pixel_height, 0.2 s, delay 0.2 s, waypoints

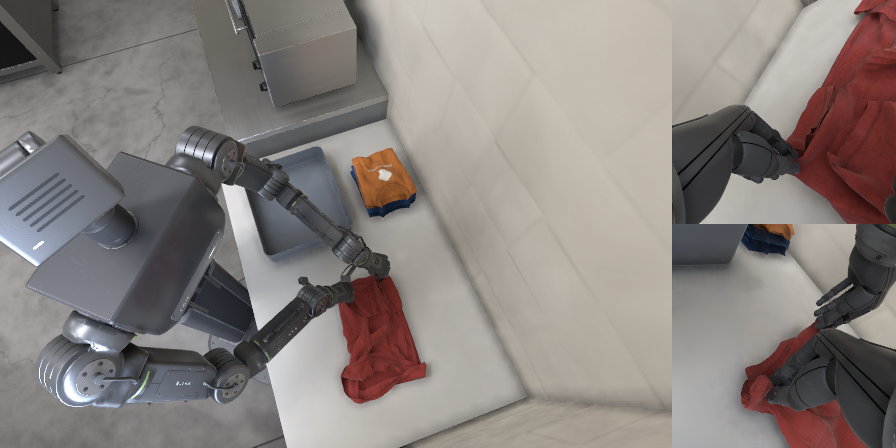R -39 1188 271, 1 100 1, 86 -1 52, 2, tips 12 28 106, 20 41 105, 4 43 106, -11 40 103, -24 40 92. L 74 1156 318, -1 100 0, -98 -1 19, 0, tips 13 -33 106, 19 -43 106, 2 -40 105, -10 -38 102, -23 -40 92. Base. Camera 1208, -5 92 40, 100 5 0

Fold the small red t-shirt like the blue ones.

R338291046500500499498t503530488i497488494m500491495r500499499l500500500 L376274052t503472487i497515494m502507496r500499500l500499500 B500500500
